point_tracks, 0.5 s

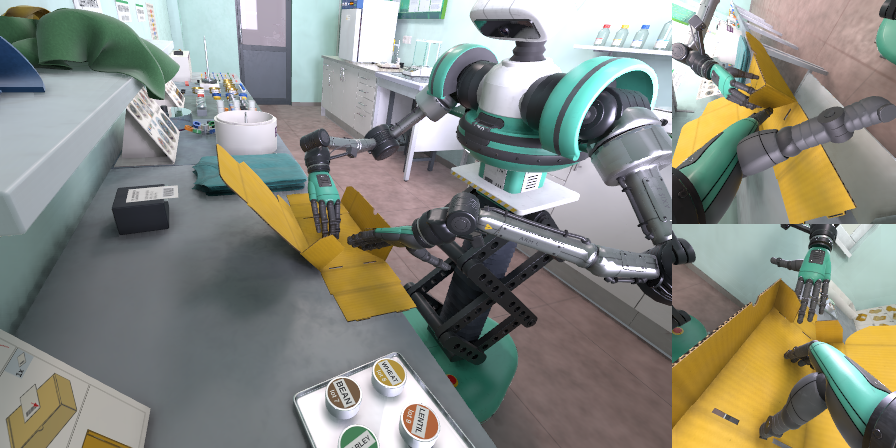R -22 1 894, -8 88 47, 33 46 -82, 96, tips 15 -13 122, 21 104 125, 4 107 125, -12 107 122, -28 103 103. L 86 109 696, -50 85 18, 41 41 -81, 96, tips 122 -1 32, 26 -143 98, 4 -153 102, -17 -145 98, -39 -121 87. Base. Camera 1244, 7 -86 -50
0: (329.8, 181.0, 0.838)
1: (320.3, 213.6, 0.942)
2: (333.8, 233.9, 0.847)
3: (0.015, -0.013, 0.122)
4: (0.021, 0.104, 0.125)
5: (0.004, 0.107, 0.125)
6: (-0.012, 0.107, 0.122)
7: (-0.028, 0.103, 0.103)
10: (407.6, 226.7, 0.675)
11: (391.8, 291.8, 0.649)
12: (363.0, 261.5, 0.743)
13: (0.122, -0.001, 0.032)
14: (0.026, -0.143, 0.098)
15: (0.004, -0.153, 0.102)
16: (-0.017, -0.145, 0.098)
17: (-0.039, -0.121, 0.087)
base: (0.000, 0.000, 0.000)

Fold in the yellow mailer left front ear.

0: (329.4, 187.8, 0.848)
1: (320.8, 219.6, 0.950)
2: (334.0, 239.0, 0.862)
3: (0.010, -0.007, 0.123)
4: (0.021, 0.106, 0.124)
5: (0.008, 0.102, 0.127)
7: (-0.029, 0.105, 0.102)
10: (408.4, 223.8, 0.702)
11: (388.2, 284.3, 0.676)
12: (365.4, 256.1, 0.774)
14: (0.027, -0.144, 0.097)
16: (-0.017, -0.145, 0.097)
17: (-0.039, -0.121, 0.088)
